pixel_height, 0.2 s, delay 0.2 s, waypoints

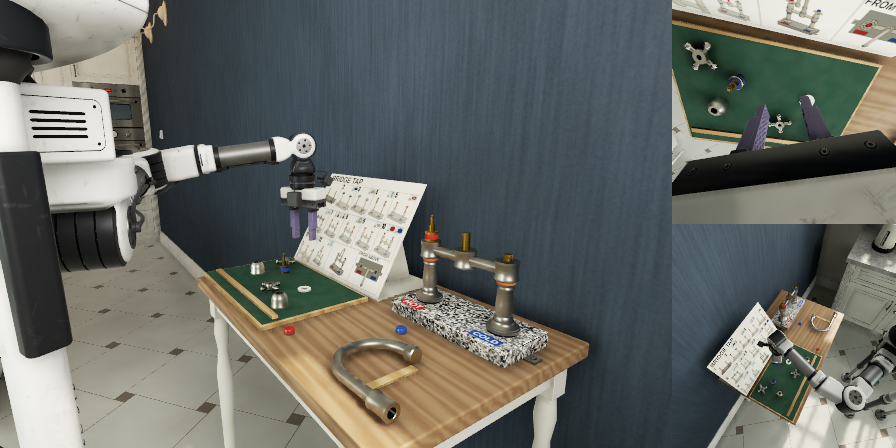R -85 236 1008, 0 100 0, 84 -1 -55, 42. Base. Camera 372, 0 20 98, 100 1 0

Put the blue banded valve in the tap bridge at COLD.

R284241100500474500500 B500500500
